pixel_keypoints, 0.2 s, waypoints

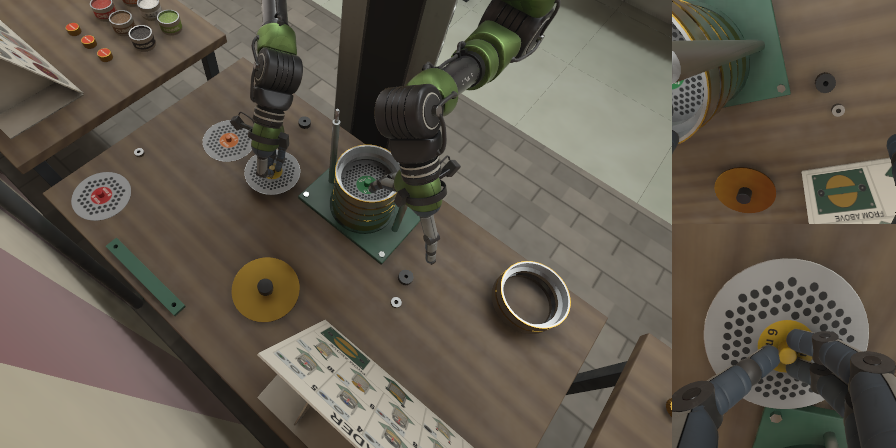R -147 -129 964, -6 46 89, 35 -82 45, 4, tips 0 -11 145, 12 11 147, -12 8 146. L 123 -6 770, -7 43 90, 52 79 -33, 126, tips 0 85 139, 12 -84 140, -12 -84 141. Base. Camera 851, 6 -46 -89

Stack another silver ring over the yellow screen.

R439346377441409392445400390t500503499i500497498m500498499 L639510500644598500588510497t500500500i500500499m500500499 B500501500
